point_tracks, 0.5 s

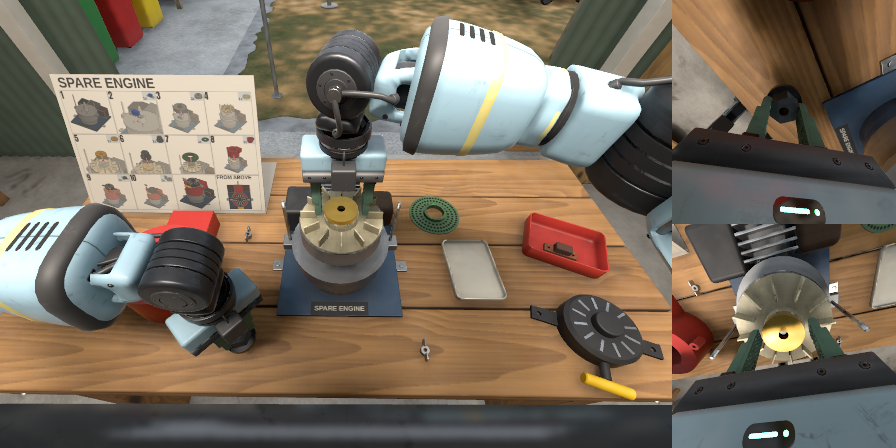R 10 -29 474, 0 63 78, 100 0 0, 65. L -163 178 476, 0 62 79, 69 -57 45, 34. Base. Head 0 52. Camera 545, 0 -62 -79
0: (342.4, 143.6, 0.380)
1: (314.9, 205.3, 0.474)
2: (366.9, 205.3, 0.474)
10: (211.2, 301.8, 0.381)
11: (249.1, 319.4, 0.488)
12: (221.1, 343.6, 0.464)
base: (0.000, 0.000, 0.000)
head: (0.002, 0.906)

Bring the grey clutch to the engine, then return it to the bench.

0: (417.4, 99.0, 0.400)
1: (376.4, 166.4, 0.494)
2: (428.4, 166.3, 0.493)
10: (243.9, 223.3, 0.335)
11: (272.3, 262.5, 0.440)
12: (254.4, 284.6, 0.418)
base: (0.000, 0.000, -0.001)
